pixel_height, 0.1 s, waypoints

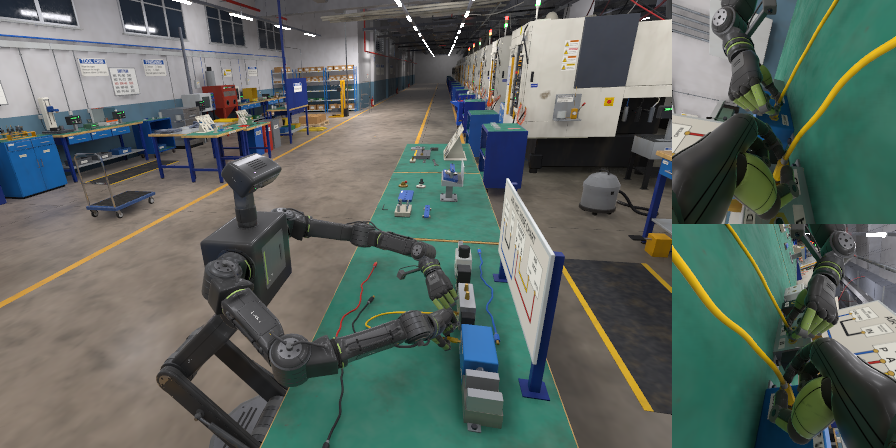R 286 703 884, 61 79 7, 22 -25 94, 3, tips 19 34 107, 18 58 107, 6 45 63, -10 43 56, -22 42 51. L 319 704 1003, 49 79 -36, 29 24 93, 3, tips 19 -34 107, 19 -58 108, 6 -45 63, -10 -43 56, -22 -42 51. Base. Camera 743, -2 36 93, 100 5 0

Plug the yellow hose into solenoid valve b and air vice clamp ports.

R451340040500501500497t500499500i500499500m500499502r500500500l501499501 L451314040500500500497t500501500i500501500m500500500r500501500l501501501 B500500500
